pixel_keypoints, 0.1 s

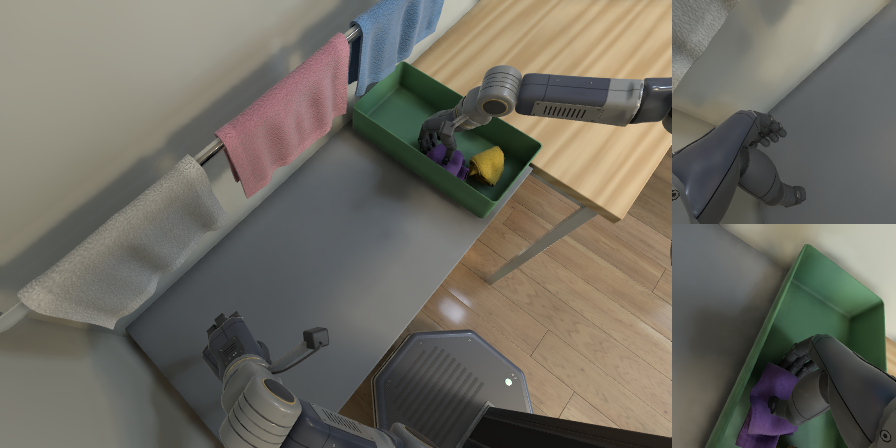R 241 -165 874, 15 61 78, -62 -56 55, 37, tips 15 21 124, 21 72 125, 4 73 125, -13 73 122, -28 75 109. L -142 207 624, 2 40 92, 67 67 -31, 74, tips 15 -3 124, 21 -91 125, 4 -92 125, -13 -92 122, -28 -93 108. Camera 775, -3 -40 -92

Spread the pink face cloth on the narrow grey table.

R603333498609405499588386502t500496500i500504500m500504500r500504500l500504500 L397667500434713499400646501t500499500i500499500m500500500r501500500l500500500
